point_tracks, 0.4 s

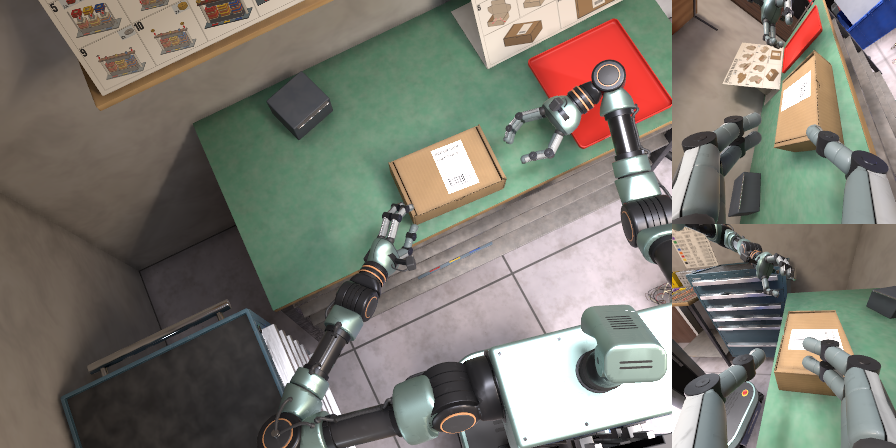R 407 -171 1664, -75 60 28, -51 -79 34, 41, tips 0 -29 145, 12 28 147, -12 28 146. L 160 -9 1651, 50 -72 48, 36 68 64, 49, tips 0 34 145, 12 -33 147, -12 -33 147. Base. Camera 2571, -13 -28 -95
0: (563.1, 111.6, 1.629)
1: (526.1, 156.6, 1.653)
2: (510.0, 136.0, 1.674)
3: (0.000, -0.029, 0.145)
4: (0.012, 0.028, 0.147)
5: (-0.012, 0.028, 0.146)
10: (381.7, 259.1, 1.594)
11: (412.1, 229.3, 1.674)
12: (402.8, 207.9, 1.629)
13: (0.000, 0.034, 0.145)
14: (0.012, -0.033, 0.147)
15: (-0.012, -0.033, 0.147)
base: (0.000, 0.000, 0.000)

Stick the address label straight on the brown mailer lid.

done
